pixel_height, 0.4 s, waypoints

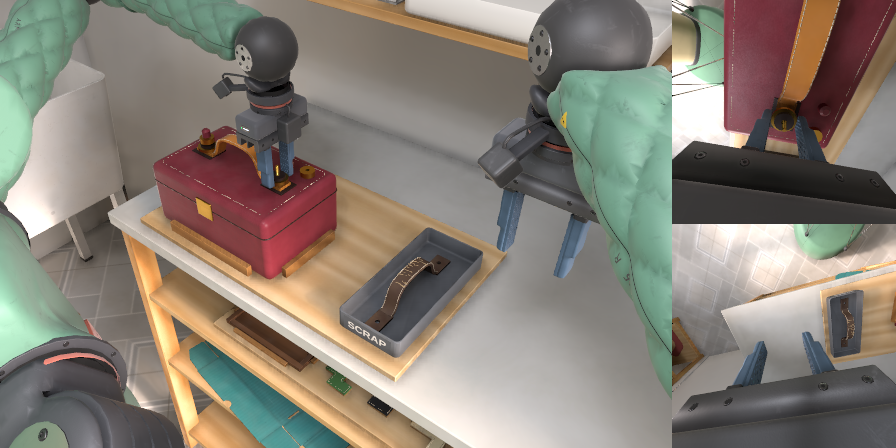R 192 396 451, 0 100 0, -77 0 64, 50. L -100 547 815, 0 100 0, 64 0 77, 34. Camera 708, -1 63 78, 100 1 0

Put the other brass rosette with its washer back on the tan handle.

R534249312 L277174157500501500490
